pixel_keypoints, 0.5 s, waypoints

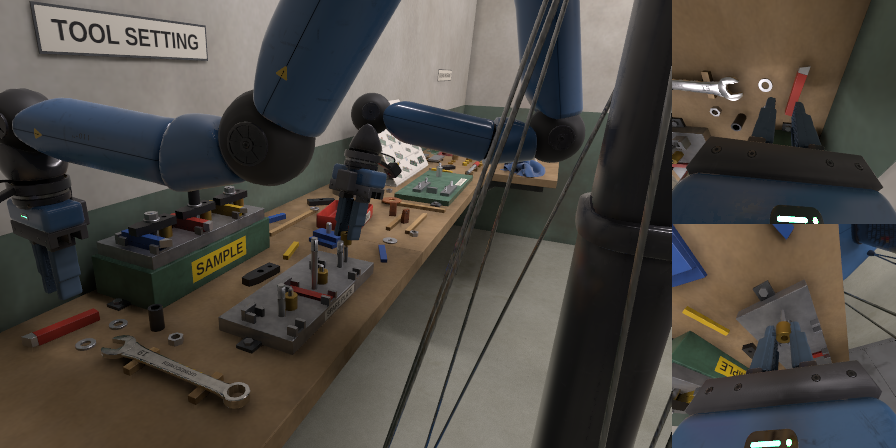R 22 15 839, -19 97 14, 75 24 -62, 21. L -379 84 610, -1 94 34, -85 -19 49, 25. Base. Camera 375, 3 -94 -33

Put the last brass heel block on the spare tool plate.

R523418500505507497518513503 L200495512211609511225624507 B500500500
